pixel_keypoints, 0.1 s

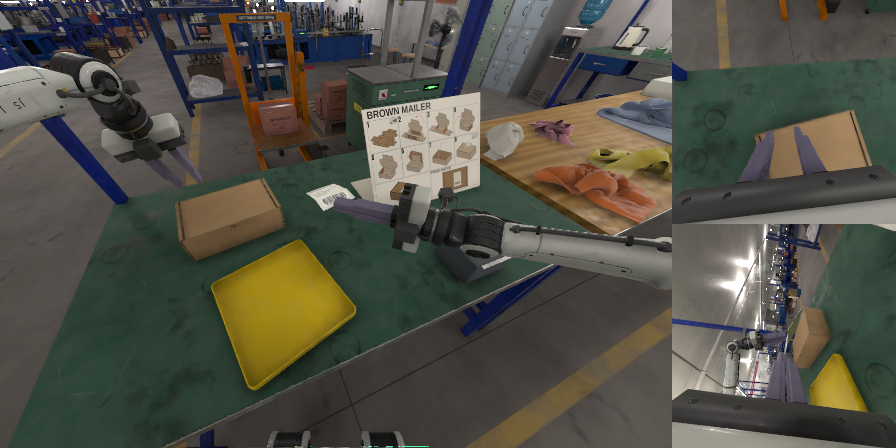R 10 -40 466, -91 -23 33, 7 72 69, 0. L -386 -115 583, 0 43 90, 91 -37 18, 37. Base. Head 0 46. Camera 483, 0 -70 -72

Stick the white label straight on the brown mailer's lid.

R536481522481457521481468520 L318382501363428501341438501 B500500500 E500500
